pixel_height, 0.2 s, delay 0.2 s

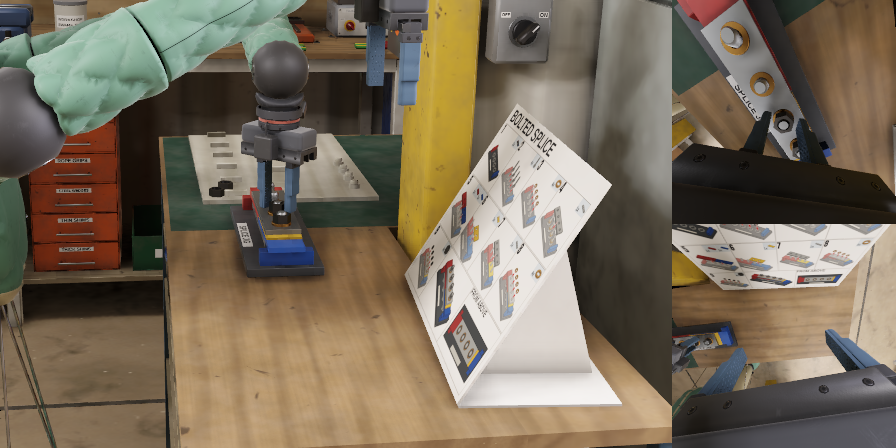R 73 250 1338, 0 100 0, 28 0 -96, 110. L -76 502 1677, 0 100 1, 85 0 -52, 36. Camera 581, 1 30 95, 100 -3 0

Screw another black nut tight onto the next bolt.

R389084332500500500500 L277201079500500500464
